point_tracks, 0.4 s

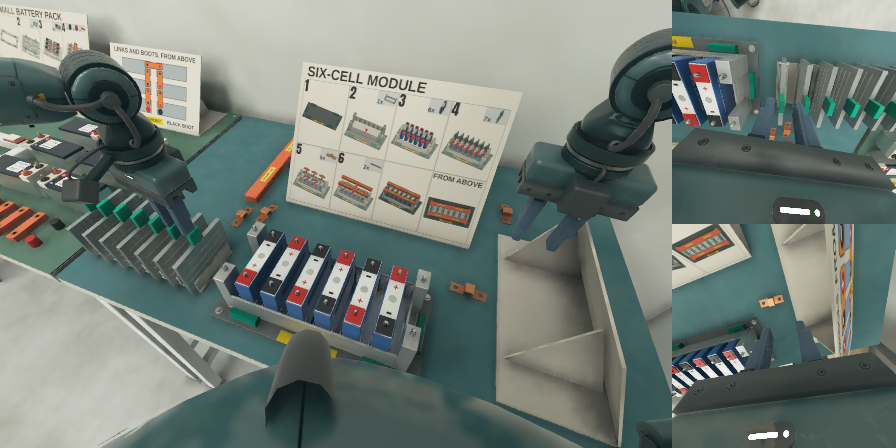R 274 15 407, -1 68 73, 91 31 -28, 33. L -250 -3 470, 0 68 73, -87 -36 33, 27. Base. Head -5 47. Camera 491, 0 -68 -73
0: (591.9, 161.0, 0.319)
1: (514.8, 228.1, 0.414)
2: (557.2, 240.7, 0.400)
10: (140.1, 156.9, 0.382)
11: (166.4, 215.8, 0.478)
12: (187.0, 226.4, 0.462)
base: (0.000, 0.000, 0.000)
head: (-0.082, 0.824)

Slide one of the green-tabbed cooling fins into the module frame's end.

0: (591.1, 161.0, 0.319)
1: (514.3, 228.1, 0.414)
2: (556.7, 240.6, 0.400)
10: (149.0, 155.4, 0.390)
11: (171.5, 214.9, 0.483)
12: (195.3, 222.3, 0.472)
